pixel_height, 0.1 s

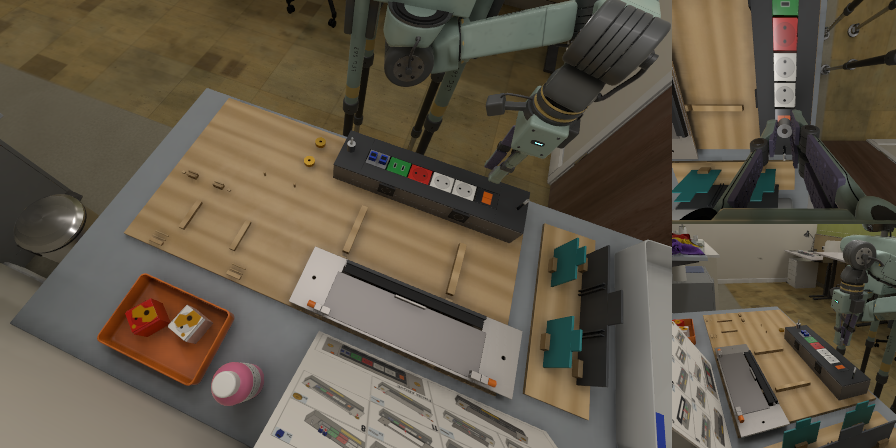R 316 468 335, -1 100 0, 38 0 92, 15. Base. Camera 624, 3 90 42, 100 -4 0

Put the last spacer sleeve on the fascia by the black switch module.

R526180152500500499495 B500500500
